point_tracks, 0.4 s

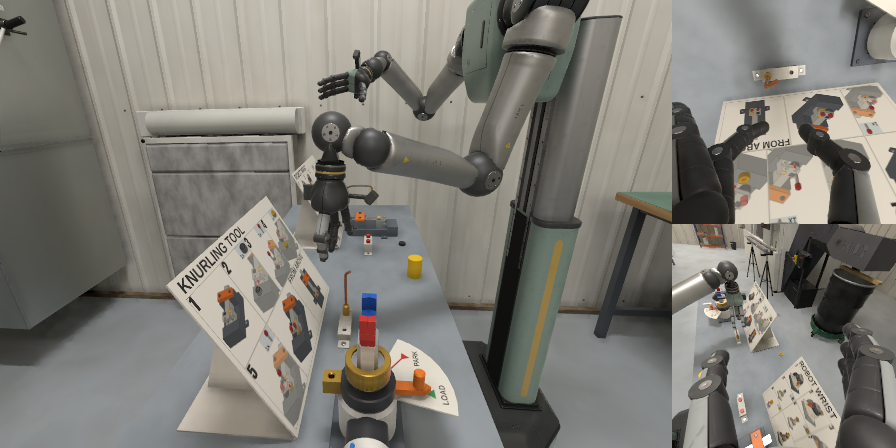R 18 -421 1036, -50 63 -59, -87 -34 37, 126, tips 0 -75 145, 23 74 147, 0 74 147, -23 74 147. L -17 52 669, -4 96 28, -27 26 -93, 33, tips 0 26 144, 23 -101 130, 0 -25 147, -23 -98 133. Base. Camera 475, -3 -94 -35
0: (357.5, 79.3, 1.108)
1: (360.8, 97.3, 1.010)
2: (321.4, 88.8, 1.063)
3: (0.000, -0.075, 0.145)
4: (0.023, 0.074, 0.147)
5: (0.000, 0.074, 0.147)
6: (-0.023, 0.074, 0.147)
10: (328.8, 191.0, 0.635)
11: (322.9, 252.2, 0.644)
12: (330.4, 243.7, 0.694)
13: (0.000, 0.026, 0.144)
14: (0.023, -0.101, 0.130)
15: (0.000, -0.025, 0.147)
16: (-0.023, -0.098, 0.133)
base: (0.000, 0.000, 0.000)

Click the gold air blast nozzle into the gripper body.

0: (357.5, 79.3, 1.107)
1: (360.8, 97.3, 1.009)
2: (321.3, 88.7, 1.063)
10: (330.4, 200.6, 0.669)
11: (325.3, 258.2, 0.682)
12: (338.6, 250.0, 0.725)
13: (0.000, 0.025, 0.144)
14: (0.023, -0.103, 0.129)
15: (0.000, -0.025, 0.146)
16: (-0.023, -0.101, 0.130)
